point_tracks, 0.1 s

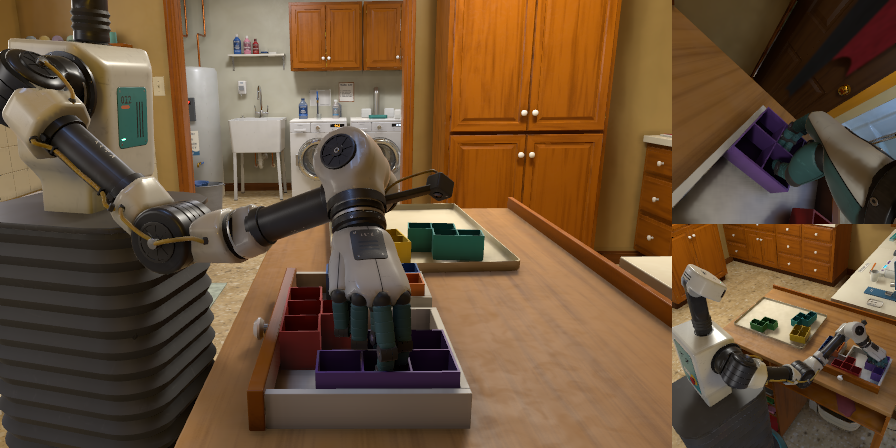R 50 141 547, 2 98 18, 13 18 -98, 18, tips 15 30 124, 23 63 125, 7 63 125, -10 41 64, -21 39 58. Base. Camera 314, -1 -97 -25
0: (383.0, 246.5, 0.526)
1: (379.5, 352.3, 0.566)
2: (387.6, 368.0, 0.529)
3: (0.015, 0.030, 0.124)
4: (0.023, 0.063, 0.125)
5: (0.007, 0.063, 0.125)
6: (-0.010, 0.041, 0.064)
7: (-0.021, 0.039, 0.058)
base: (0.000, 0.000, 0.000)

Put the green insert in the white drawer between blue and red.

0: (383.6, 235.0, 0.522)
1: (380.0, 342.3, 0.562)
2: (388.2, 357.2, 0.526)
6: (-0.010, 0.041, 0.065)
7: (-0.021, 0.038, 0.059)
base: (0.000, 0.000, -0.001)
